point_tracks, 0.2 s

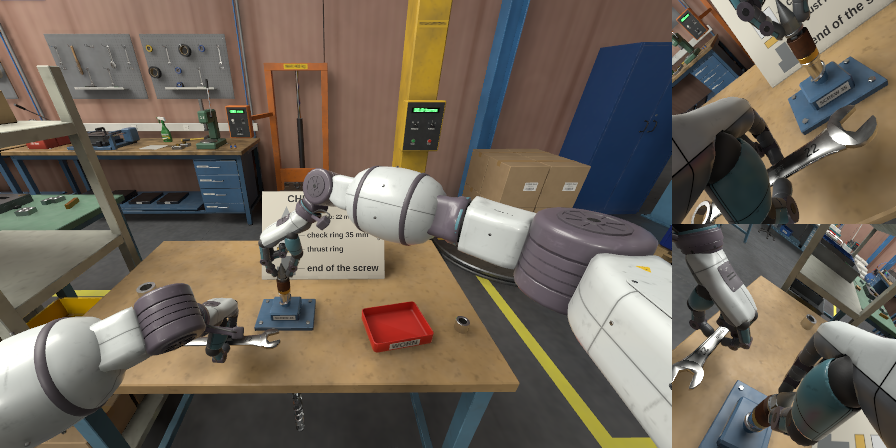R -140 121 696, -1 88 47, -100 -2 1, 6, tips 24 40 153, 24 77 154, 9 56 79. L -256 284 624, -6 87 48, 6 49 -87, 6, tips 24 -39 133, 26 -77 135, 9 -55 79. Base. Camera 594, 0 -88 -47
0: (277.2, 229.6, 0.639)
1: (286.3, 269.5, 0.696)
2: (276.4, 269.3, 0.696)
3: (0.024, 0.040, 0.153)
4: (0.024, 0.077, 0.154)
5: (0.009, 0.056, 0.079)
10: (218.1, 307.1, 0.566)
11: (224.5, 348.9, 0.613)
12: (227.8, 339.0, 0.636)
13: (0.024, -0.039, 0.133)
14: (0.026, -0.077, 0.135)
15: (0.009, -0.055, 0.079)
base: (0.000, 0.000, 0.000)

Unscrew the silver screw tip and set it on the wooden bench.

0: (276.5, 229.1, 0.639)
1: (284.8, 268.2, 0.699)
2: (277.2, 270.0, 0.692)
3: (0.026, 0.061, 0.145)
4: (0.026, 0.059, 0.148)
10: (217.7, 307.0, 0.565)
11: (224.6, 347.6, 0.615)
12: (227.1, 340.1, 0.632)
13: (0.025, -0.049, 0.128)
14: (0.028, -0.067, 0.130)
